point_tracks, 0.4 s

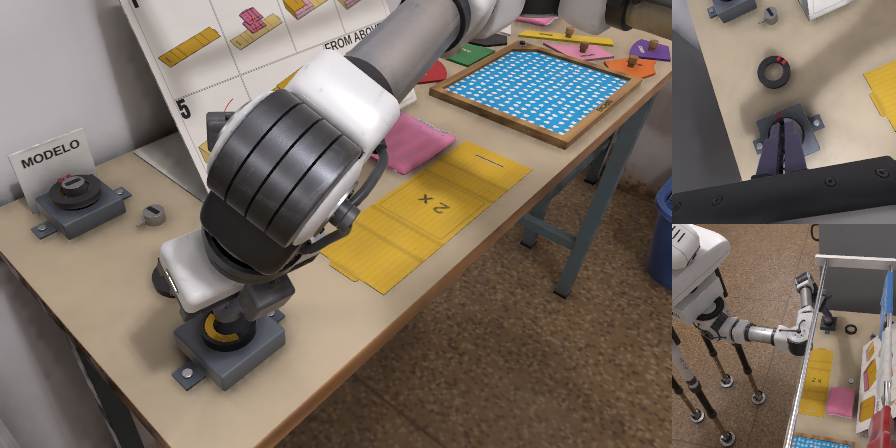R -98 60 480, -32 40 86, 81 -36 47, 4. Camera 430, 2 -77 -64
0: (248.9, 240.7, 0.377)
1: (211.6, 297.3, 0.474)
2: (236.2, 285.7, 0.485)

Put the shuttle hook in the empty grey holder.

0: (249.1, 255.3, 0.383)
1: (214.3, 307.3, 0.481)
2: (234.4, 297.7, 0.490)
